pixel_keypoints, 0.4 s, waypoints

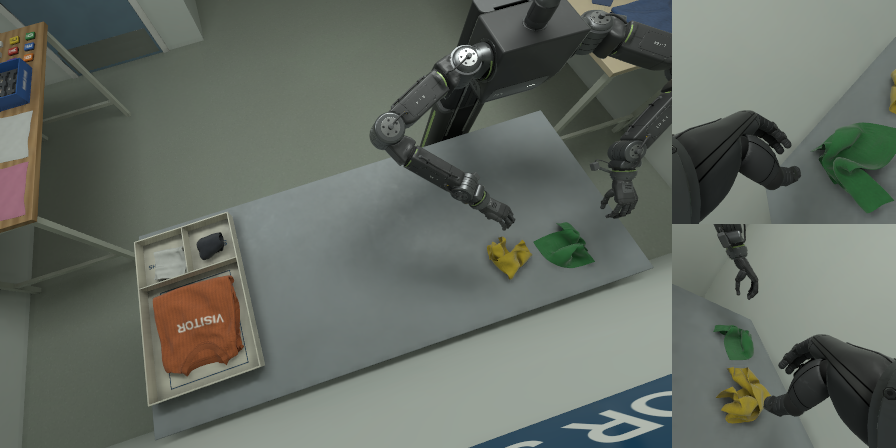R 548 -17 1021, 40 48 79, 80 25 -55, 41, tips 13 12 105, 18 65 105, 4 66 106, -10 66 102, -24 67 92. L 930 -45 1038, 9 62 78, -4 -78 63, 26, tips 13 -20 104, 18 -59 106, 4 -59 105, -11 -59 102, -23 -61 92. Base. Camera 1187, -7 -35 -93

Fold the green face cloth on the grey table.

R661463500648488503672495497t500499499i500500500m500500500r500500500l500500500 L789505575765533561774550551t500500500i500500500m500500500r500500500l500500500 B500500500
